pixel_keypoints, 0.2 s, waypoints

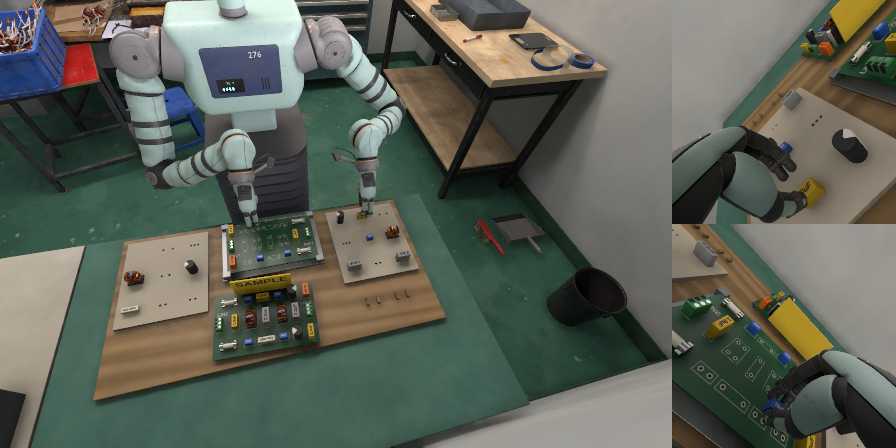R -225 -7 848, -4 62 78, 15 78 -61, 8, tips 13 29 105, 21 48 106, 5 50 105. L 78 -47 897, -5 60 80, -23 -78 58, 20, tips 12 -23 104, 20 -56 105, 6 -56 105. Base. Camera 757, 5 -60 -80

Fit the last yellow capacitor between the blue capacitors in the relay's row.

R410450501418492498418500504t502511497i499494498m500495498 L532432504525466507530485501t500501500i500499500m500500500 B500500500
